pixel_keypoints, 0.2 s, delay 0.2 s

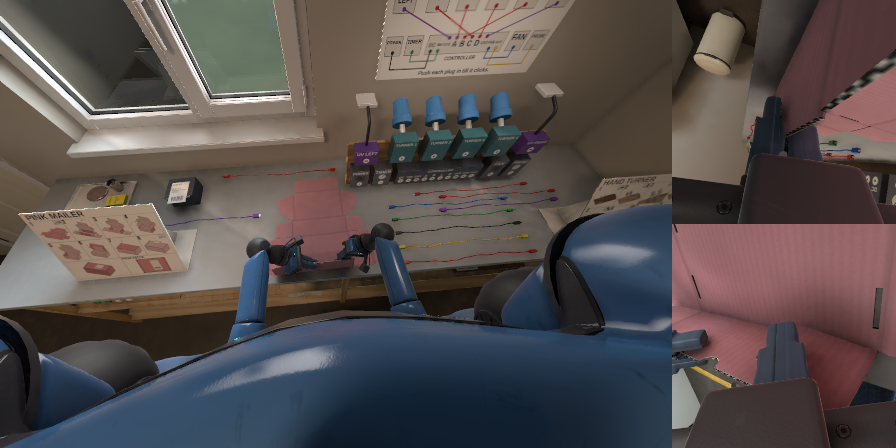R 18 127 873, -59 42 70, 80 15 58, 0. L -85 152 846, 70 32 64, -17 -79 59, 7. Base. Camera 887, 0 -48 -88

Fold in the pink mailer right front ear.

R530516500506534495512534503 L450547503476555499477560507 B500500500
